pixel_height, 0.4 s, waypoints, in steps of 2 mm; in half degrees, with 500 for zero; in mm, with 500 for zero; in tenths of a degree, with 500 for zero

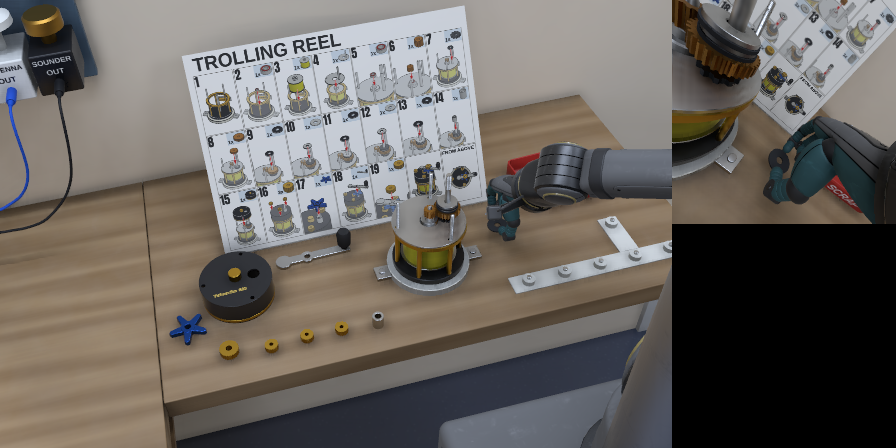R 196 814 801, -9 100 -2, -19 0 98, 15, tips 14 20 91, 14 57 92, 5 38 53. Base. Camera 1658, -4 70 71, 100 6 0

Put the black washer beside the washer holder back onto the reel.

R486158494501555501485t500506498i501492497m500500500 B500500500
